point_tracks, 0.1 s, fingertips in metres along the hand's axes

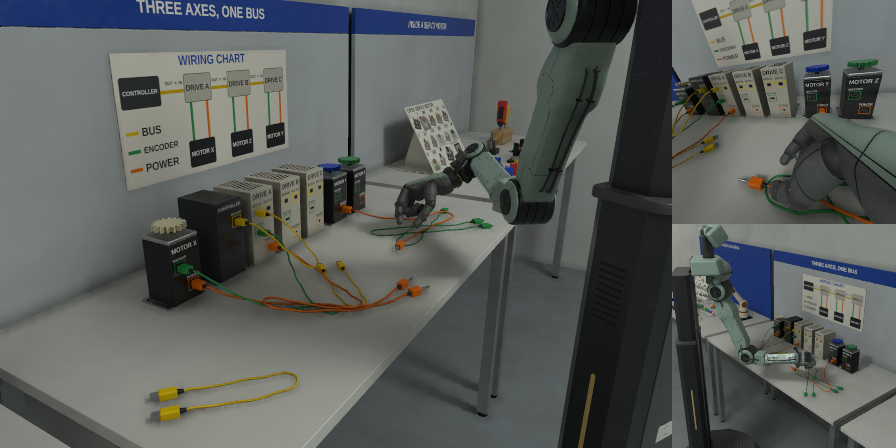R 199 -10 1450, -36 88 -32, -85 -17 51, 15, tips 19 32 148, 20 80 150, 8 52 89, -13 48 80. Base. Camera 521, 0 -95 -32
0: (421.6, 181.9, 1.488)
1: (413.8, 220.4, 1.441)
2: (402.2, 218.3, 1.459)
3 thumb: (0.019, 0.032, 0.148)
4 index: (0.020, 0.080, 0.150)
5 middle: (0.008, 0.052, 0.089)
6 ring: (-0.013, 0.048, 0.080)
base: (0.000, 0.000, 0.000)

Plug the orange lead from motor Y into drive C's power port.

0: (421.3, 184.2, 1.488)
1: (414.2, 222.9, 1.442)
2: (402.7, 220.9, 1.458)
